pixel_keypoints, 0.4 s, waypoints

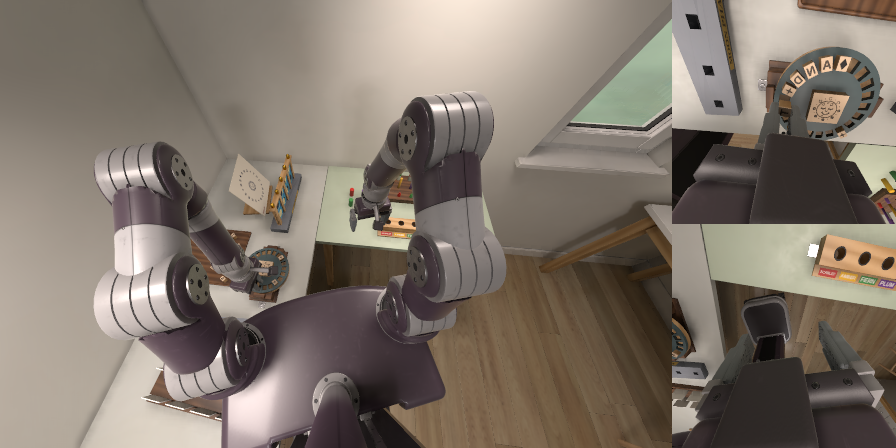R 106 -2 743, 0 52 86, 97 -20 12, 94. L -262 199 740, 1 52 86, 19 -84 50, 16. Base. Camera 1644, 0 -51 -86

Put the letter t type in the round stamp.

R536465500514503500547493500 L408571508422585501419594512 B500500500
